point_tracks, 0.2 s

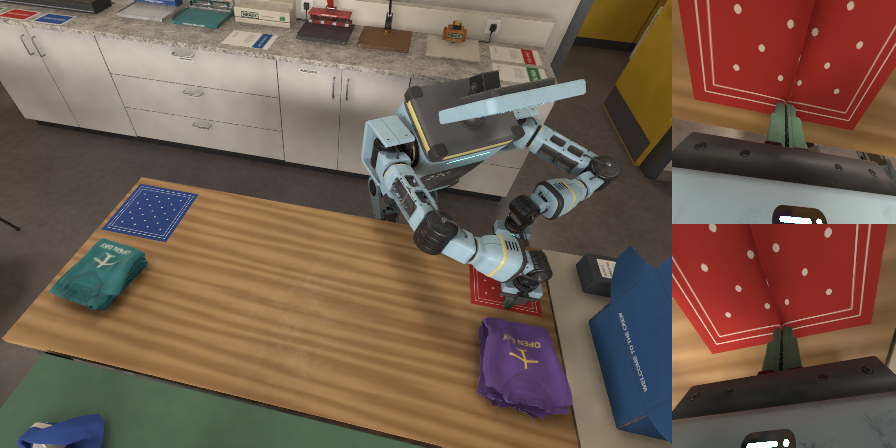R 557 261 1204, -4 67 74, 98 17 -11, 2. L 602 91 1358, -4 67 74, -98 -18 11, 2. Base. Camera 1865, 4 -67 -74
0: (522.2, 283.1, 1.115)
1: (503.6, 303.0, 1.205)
2: (510.5, 304.3, 1.203)
10: (512.7, 226.0, 1.270)
11: (496.8, 247.4, 1.360)
12: (502.9, 248.5, 1.357)
base: (0.000, 0.000, 0.000)

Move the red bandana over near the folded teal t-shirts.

0: (525.3, 279.5, 1.099)
1: (506.5, 299.9, 1.189)
2: (513.0, 301.2, 1.187)
10: (514.6, 221.7, 1.255)
11: (498.7, 243.7, 1.344)
12: (504.4, 244.7, 1.342)
